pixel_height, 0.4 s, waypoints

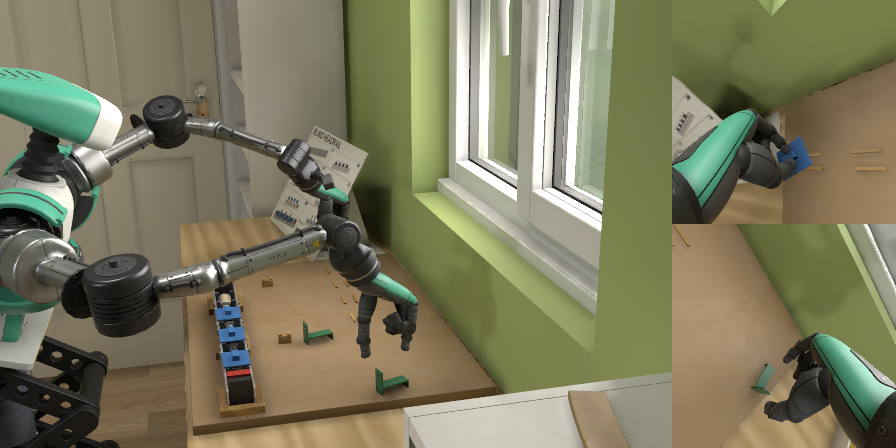R 60 589 1216, -4 98 -18, 85 13 52, 41, tips 16 8 125, 15 86 125, 6 44 74, -10 41 66, -21 39 60. L -30 573 1785, -9 99 11, -80 -1 -60, 1, tips 15 -34 123, 16 -57 124, 7 -45 63, -10 -43 56, -22 -42 51. Base. Camera 686, -1 30 96, 100 4 0

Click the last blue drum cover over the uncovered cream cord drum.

R391356079498507498501t500500500i500500500m500500499r500500500l500500500 L285247115498524504499t501490497i502509497m500501500r500500500l501501500 B500500500
